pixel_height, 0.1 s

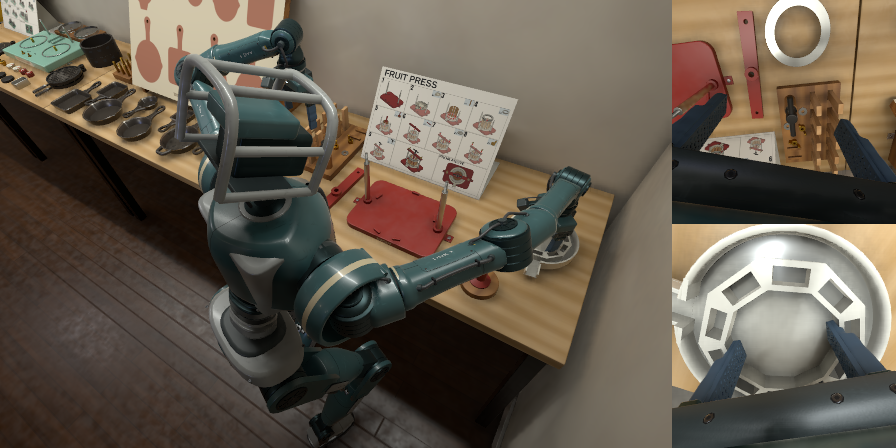R 485 864 634, 0 100 2, -14 -2 99, 83. L -146 604 893, -1 100 1, -60 -1 80, 110. Base. Camera 896, -6 77 64, 100 8 0

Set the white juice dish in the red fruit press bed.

R540222087500500500511 L299113293500500500500 B500500500
